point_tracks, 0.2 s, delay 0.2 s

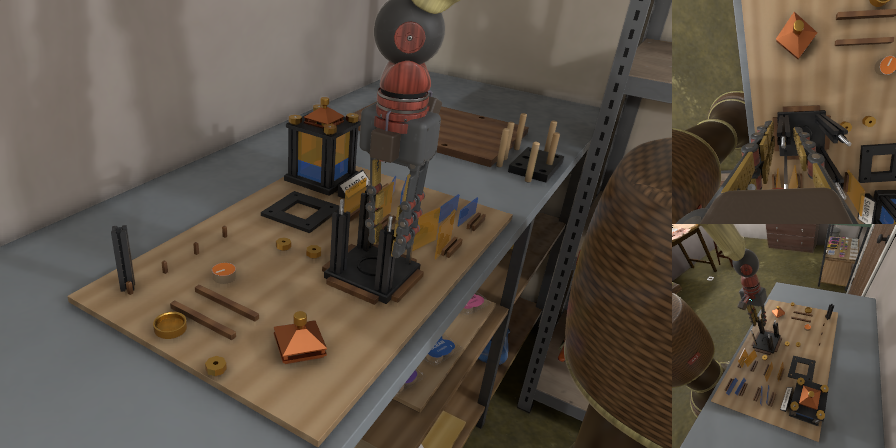R 75 13 837, -4 87 50, -84 -30 46, 31. Camera 546, 5 -86 -50
0: (396.2, 153.2, 0.778)
1: (404.9, 238.0, 0.826)
2: (372.8, 226.8, 0.849)

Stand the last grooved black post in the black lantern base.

0: (389.7, 110.3, 0.748)
1: (399.0, 200.7, 0.797)
2: (365.6, 190.3, 0.820)
